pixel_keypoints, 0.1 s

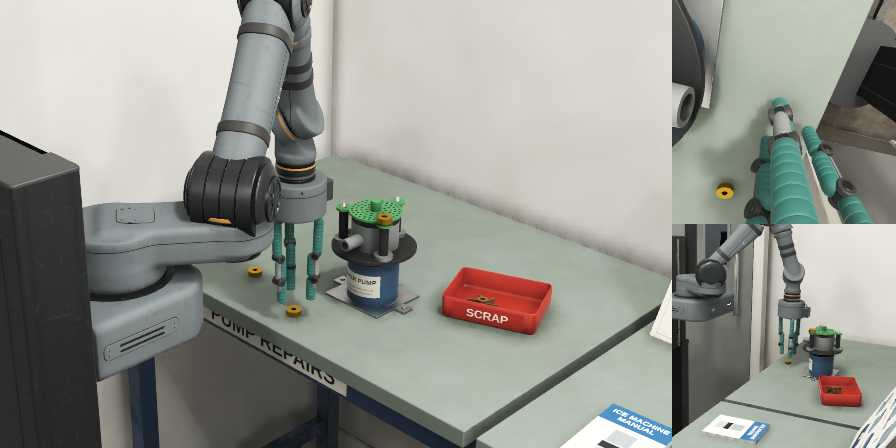R -68 106 1836, -2 91 41, 26 40 -88, 39. Base. Camera 912, 2 -91 -42

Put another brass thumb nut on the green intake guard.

R458496500454582500462606500 B500500500
